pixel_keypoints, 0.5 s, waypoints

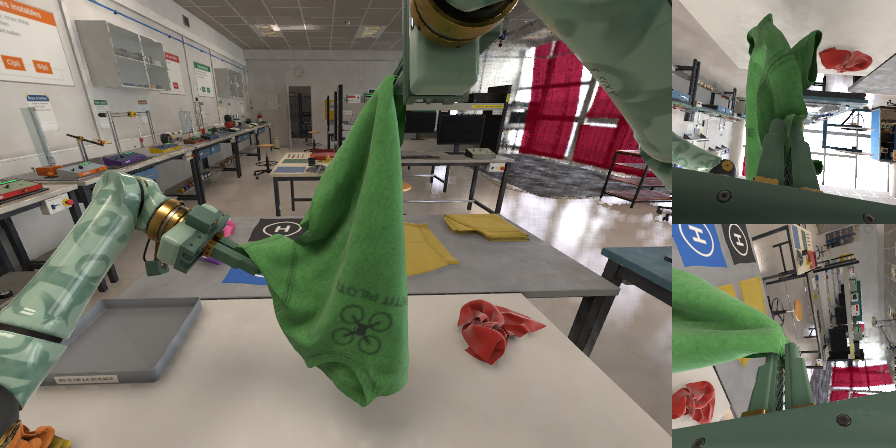R 78 -167 335, -6 -4 100, -2 -100 -4, 4. L -132 64 461, 87 48 12, 14 -47 87, 3. Base. Head -3 22. Camera 563, 0 -93 -38

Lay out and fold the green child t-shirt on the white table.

R636272765590360675590329681 L300391308385450465383469469 B500500500 E500501
